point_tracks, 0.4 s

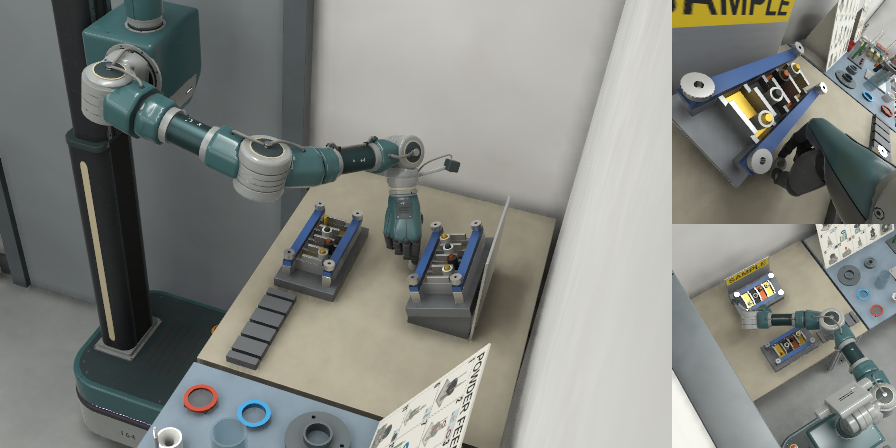R 165 64 1746, 14 70 70, -9 71 -70, 7, tips 15 30 124, 16 60 126, 7 44 69, -10 40 61, -21 40 55. Base. Camera 1170, 5 -78 -63
0: (409.3, 213.0, 1.662)
1: (413.6, 248.7, 1.755)
2: (413.4, 258.2, 1.736)
3: (0.015, 0.030, 0.124)
4: (0.016, 0.060, 0.126)
5: (0.007, 0.044, 0.069)
6: (-0.010, 0.040, 0.061)
7: (-0.021, 0.040, 0.055)
base: (0.000, 0.000, 0.000)

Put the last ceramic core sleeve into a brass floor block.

0: (410.8, 203.2, 1.646)
1: (415.1, 241.0, 1.737)
2: (414.9, 248.0, 1.723)
3: (0.016, 0.040, 0.121)
4: (0.017, 0.049, 0.123)
5: (0.007, 0.044, 0.064)
6: (-0.010, 0.041, 0.058)
7: (-0.021, 0.041, 0.052)
